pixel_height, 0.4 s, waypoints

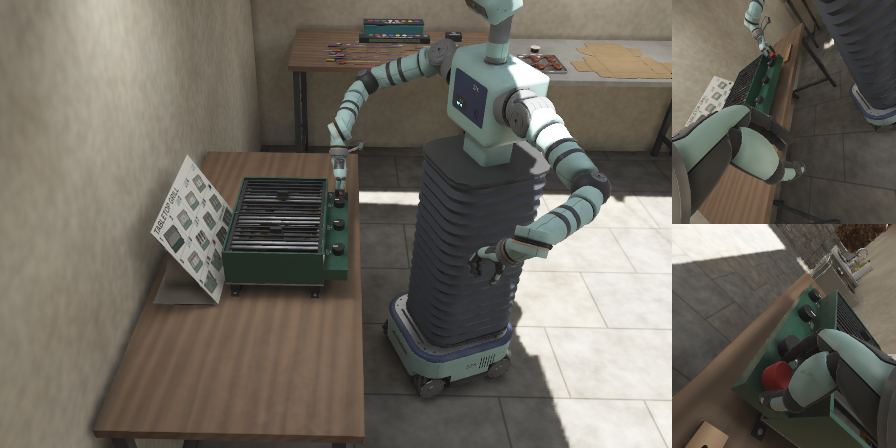R 27 1056 1627, 0 100 2, -6 2 -100, 26, tips 13 13 104, 13 66 105, 6 37 62. L 374 918 1032, 0 100 0, 64 0 -77, 26, tips 13 -20 105, 18 -58 105, 4 -59 105. Base. Camera 1176, 1 59 81, 100 -1 0

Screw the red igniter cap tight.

R340190122499390498500t501500500i500500500m500500500 L484276258500500500501t500500500i500501499m500500500 B500500500
